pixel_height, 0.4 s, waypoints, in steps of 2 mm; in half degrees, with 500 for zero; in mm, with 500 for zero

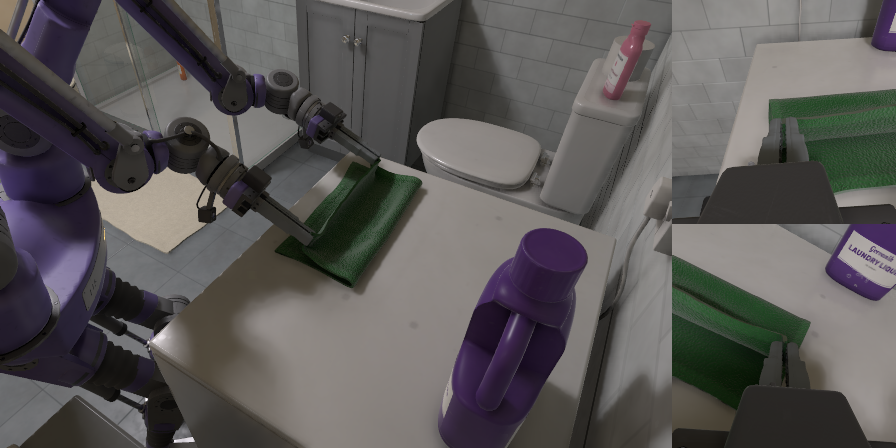R -45 528 543, 80 50 -33, -23 -25 -94, 3. L 78 529 772, 79 32 -52, -53 -4 -85, 4. Camera 1433, 1 68 73, 100 -1 0

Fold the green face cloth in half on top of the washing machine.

R300234452500500500497 L368155451500500500496
